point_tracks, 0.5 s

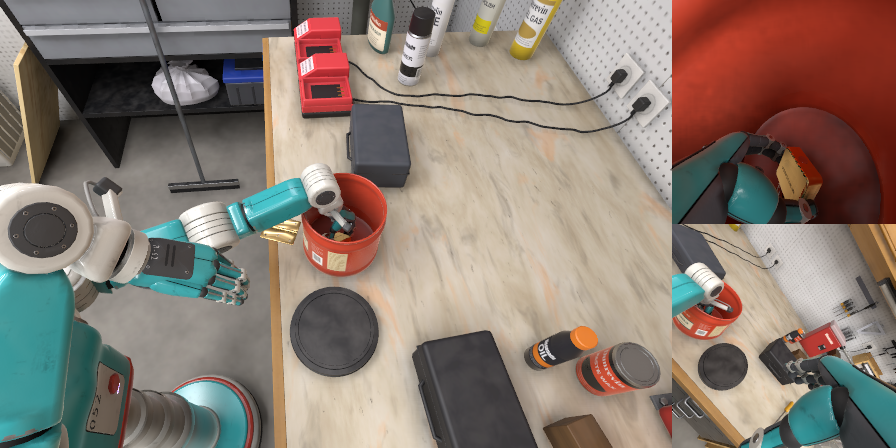R -138 62 389, -5 53 85, 99 -8 10, 63, tips 10 -8 81, 14 69 82, 3 70 83, -8 70 80, -19 69 68. L 8 30 776, -18 81 55, -69 29 -66, 36, tips 8 -4 82, 15 -51 83, 4 -50 84, -6 -27 38, -14 -27 34. Camera 714, 4 -52 -85
0: (164.4, 220.9, 0.287)
1: (162.2, 285.6, 0.385)
2: (244.1, 278.1, 0.393)
3: (0.010, -0.008, 0.081)
4: (0.014, 0.069, 0.082)
5: (0.003, 0.070, 0.083)
6: (-0.008, 0.070, 0.080)
7: (-0.019, 0.069, 0.068)
10: (350.8, 187.7, 0.710)
11: (329.5, 241.8, 0.757)
12: (348.0, 233.2, 0.795)
13: (0.008, -0.004, 0.082)
14: (0.015, -0.051, 0.083)
15: (0.004, -0.050, 0.084)
16: (-0.006, -0.027, 0.038)
17: (-0.014, -0.027, 0.034)

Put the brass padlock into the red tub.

0: (164.1, 220.9, 0.287)
1: (161.9, 285.7, 0.384)
2: (243.8, 278.2, 0.393)
10: (350.7, 187.5, 0.708)
11: (326.3, 243.1, 0.751)
12: (350.7, 231.8, 0.799)
13: (0.010, 0.001, 0.082)
14: (0.015, -0.062, 0.083)
15: (0.004, -0.063, 0.083)
16: (-0.006, -0.026, 0.042)
17: (-0.014, -0.026, 0.036)
